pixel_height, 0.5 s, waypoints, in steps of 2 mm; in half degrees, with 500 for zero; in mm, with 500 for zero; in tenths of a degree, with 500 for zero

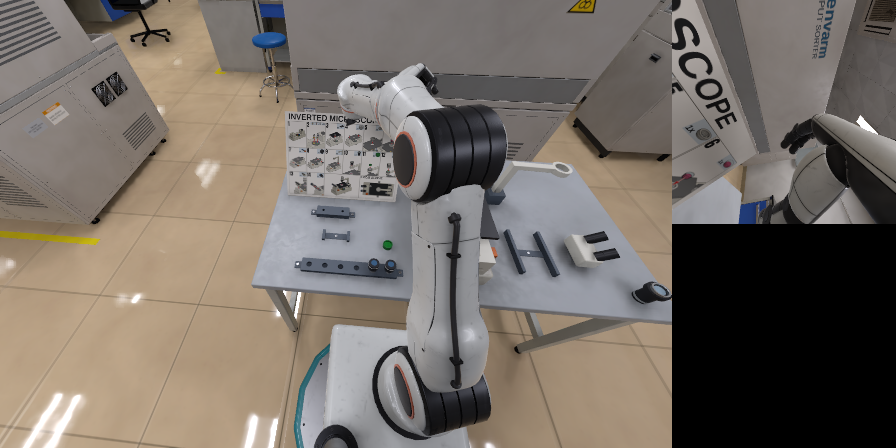R 287 410 758, 83 55 3, 24 -41 88, 110, tips 21 1 177, 33 132 178, 8 132 178, -14 57 94, -31 55 85. Base. Camera 1435, 0 80 60, 100 0 0

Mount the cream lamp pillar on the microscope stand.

R471126502463529536457t500522500i500476500m500476500r500500500l500500500 B500500500
